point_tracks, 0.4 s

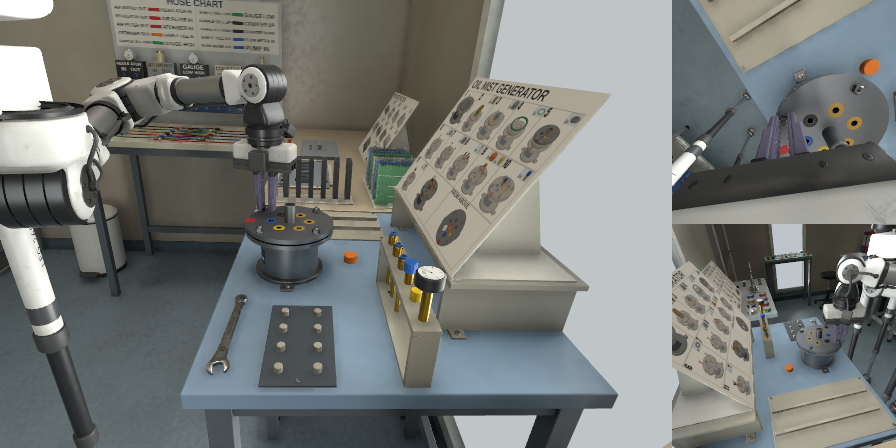R -138 -40 751, -5 91 40, 98 12 -15, 12. Camera 1237, 5 -92 -40
0: (264.0, 142.7, 0.703)
1: (258.0, 202.2, 0.753)
2: (273.4, 203.9, 0.749)

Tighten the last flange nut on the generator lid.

0: (264.0, 142.8, 0.702)
1: (261.0, 202.5, 0.753)
2: (270.4, 203.7, 0.749)
